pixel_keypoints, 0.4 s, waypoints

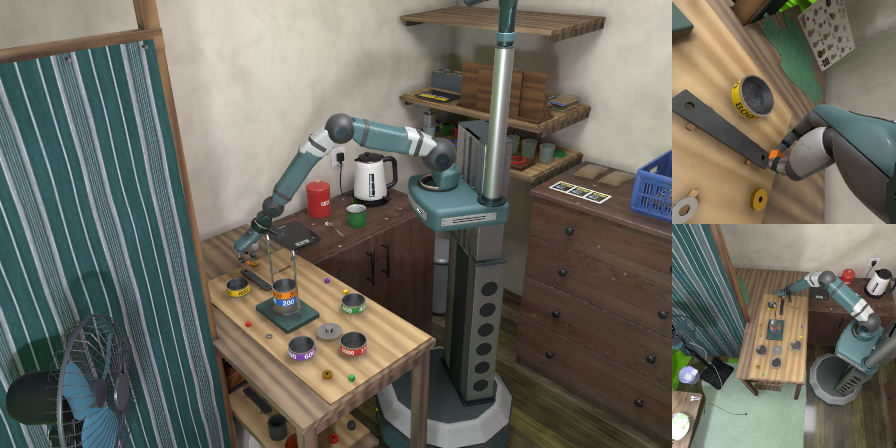R -320 130 2025, -6 70 71, -88 30 -37, 3, tips 16 33 124, 16 58 125, 7 44 66. Base. Camera 1116, -5 -88 -46

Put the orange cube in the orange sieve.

R426515472431553469427554471t501515496i502486495m500500497 B500500500
